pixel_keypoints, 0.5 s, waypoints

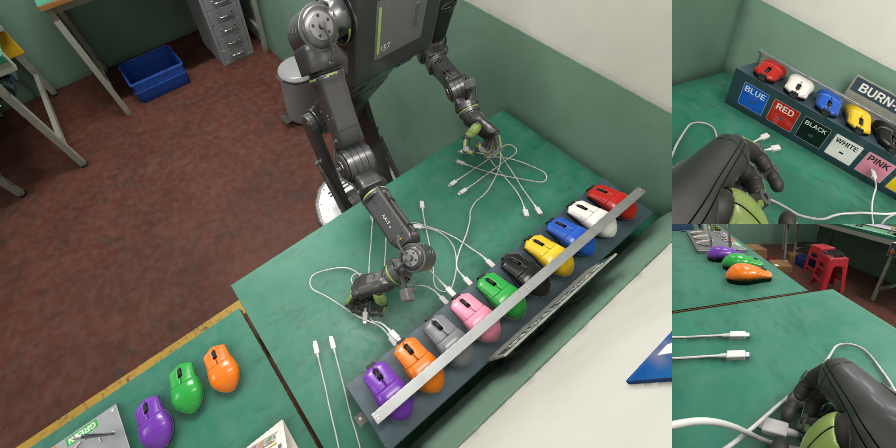R 72 236 847, -4 85 53, -98 -13 14, 9, tips 18 27 105, 19 58 108, 6 43 74, -10 40 66, -21 39 59. L 412 -190 948, -27 96 2, -94 -26 20, 10, tips 17 -29 106, 17 -65 108, 6 -43 74, -10 -40 66, -21 -39 59. Base. Camera 855, -5 -48 -87

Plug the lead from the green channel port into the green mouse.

R530582505530635506522633505t499500501i501491499m500500500r500500500l501500500 L651341500633399501646404499t500501500i500500500m500500500r500500500l501500499 B500500500
